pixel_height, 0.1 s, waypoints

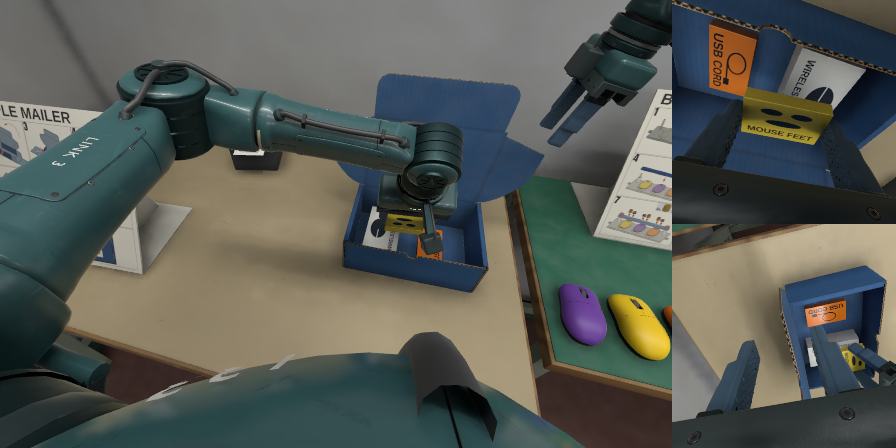R 352 255 434, -20 98 4, -24 -1 -97, 45. L 126 399 370, 5 93 38, -99 -1 16, 67. Base. Head 16 48. Camera 513, 0 74 67, 100 0 0

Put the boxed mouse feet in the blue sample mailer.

R554127261500502500500 L440222104500509499490 B500500500 E497500
